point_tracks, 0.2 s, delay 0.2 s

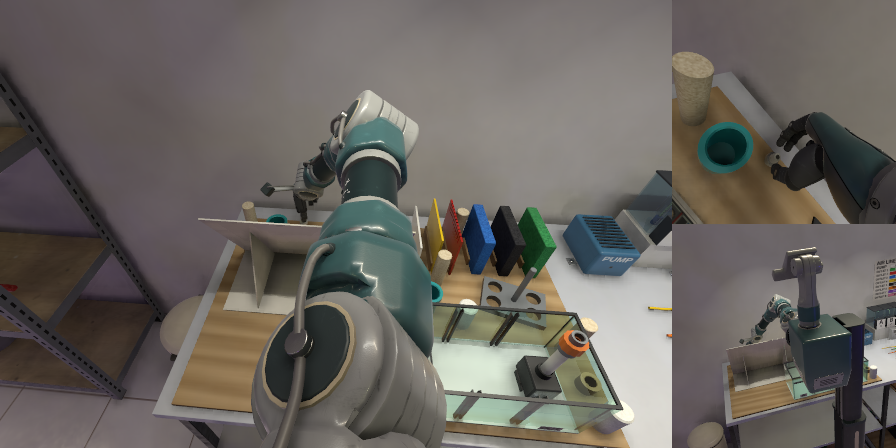R -98 -31 972, -1 72 70, -22 -68 70, 26, tips 15 26 124, 24 67 125, 6 68 125, -10 40 66, -22 39 59. Base. Head -83 44. Camera 717, 0 -72 -70
0: (298.9, 179.2, 0.889)
1: (303.0, 217.7, 0.956)
2: (300.5, 207.2, 0.989)
3: (0.015, 0.026, 0.124)
4: (0.024, 0.067, 0.125)
5: (0.006, 0.068, 0.125)
6: (-0.010, 0.040, 0.066)
7: (-0.022, 0.039, 0.059)
base: (0.000, 0.000, 0.000)
head: (-1.451, 0.765)

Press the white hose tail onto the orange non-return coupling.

0: (299.3, 184.7, 0.903)
1: (303.5, 222.0, 0.971)
2: (300.9, 211.6, 1.003)
6: (-0.010, 0.040, 0.067)
7: (-0.021, 0.039, 0.060)
head: (-1.450, 0.766)
